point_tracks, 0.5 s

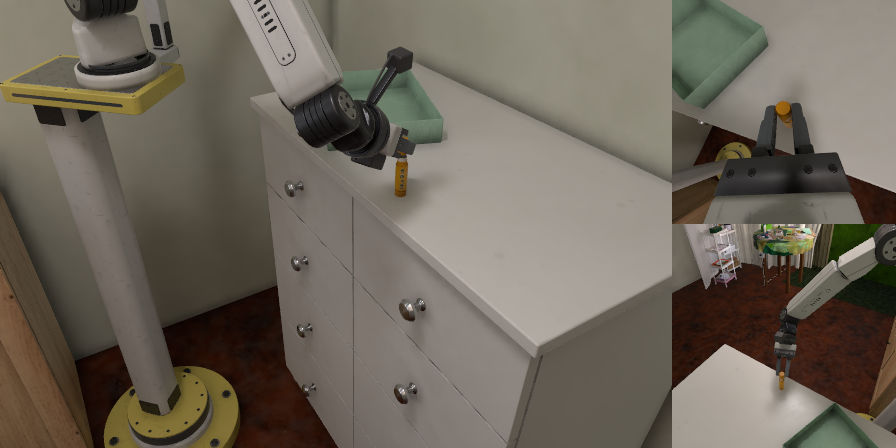R 89 -112 775, 53 4 85, 79 34 -51, 17. Camera 441, -2 -82 -57
0: (356.4, 127.6, 0.673)
1: (387.5, 140.2, 0.784)
2: (409.9, 147.2, 0.766)

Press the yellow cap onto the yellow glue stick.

0: (356.6, 139.2, 0.681)
1: (392.3, 151.7, 0.788)
2: (404.4, 155.6, 0.778)
